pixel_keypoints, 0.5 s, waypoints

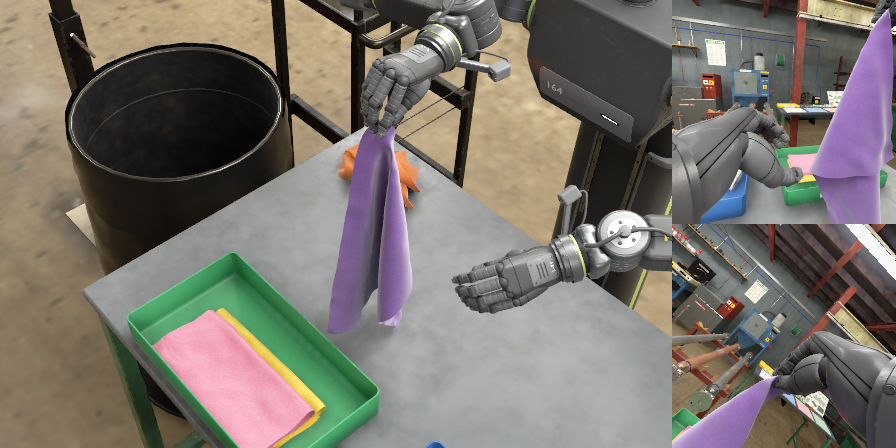R 60 -122 1079, -45 87 22, -53 -6 -85, 0, tips 11 34 105, 17 43 106, 3 40 106, -11 38 103, -23 40 92. L 183 71 1156, -72 18 67, 61 -29 74, 37, tips 13 -15 104, 17 -64 105, 3 -64 105, -11 -64 102, -23 -65 92. Base. Camera 1975, -1 -69 -72

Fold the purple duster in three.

R590228500t503520492i499488495m501493496r500500500l500501500 L739567548657556525648587528t500500500i500500500m500500500r500500501l499500501 B500500500
